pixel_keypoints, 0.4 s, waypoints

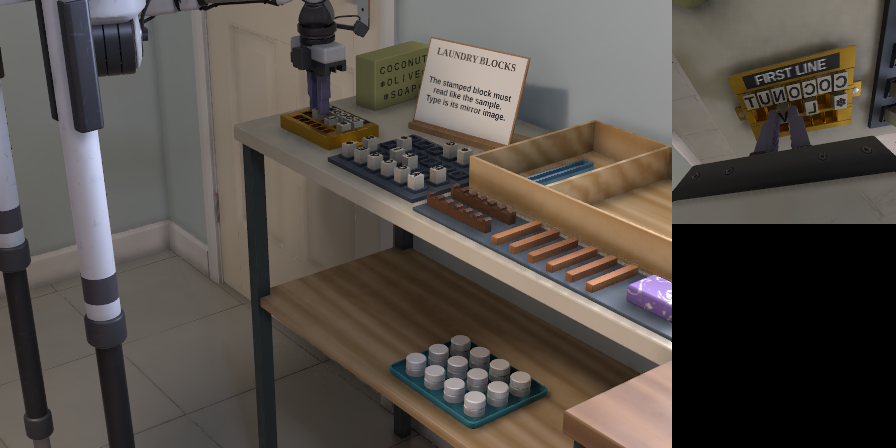R -30 -216 2039, 2 91 41, 58 32 -75, 15. Base. Camera 690, -2 -91 -41

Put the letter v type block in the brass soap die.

R481230501475322503490331499 B500500500
